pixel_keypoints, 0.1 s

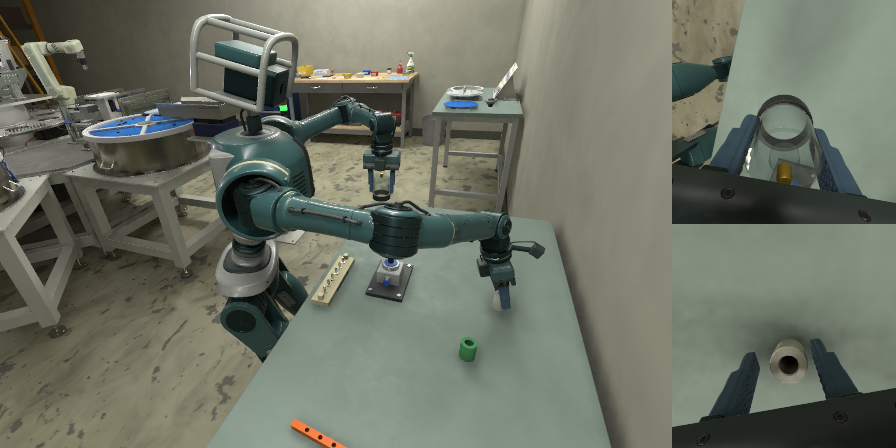R 416 179 885, 30 85 43, -14 49 -86, 52. L 148 -115 1148, 5 87 49, 96 9 -26, 54. Base. Camera 645, -5 -87 -49

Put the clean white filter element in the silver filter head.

R659553507660596506668624506 L545393500554447501534445499 B500500500
